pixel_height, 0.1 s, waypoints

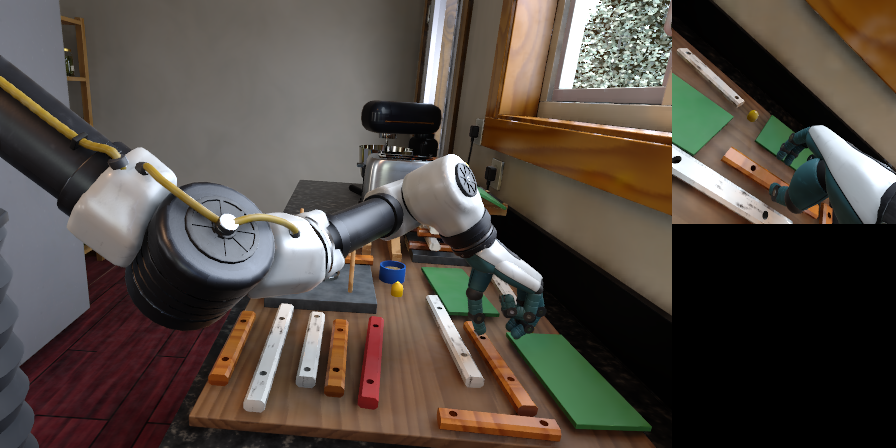R 247 296 556, 3 100 0, 100 -3 4, 32, tips 15 23 124, 24 70 125, 7 71 125, -10 40 66, -21 39 60. Base. Camera 366, 2 28 96, 100 -6 0

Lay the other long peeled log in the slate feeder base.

R493338049500500500501t500500500i500500500m500500500r500501499l500500501 B500500500
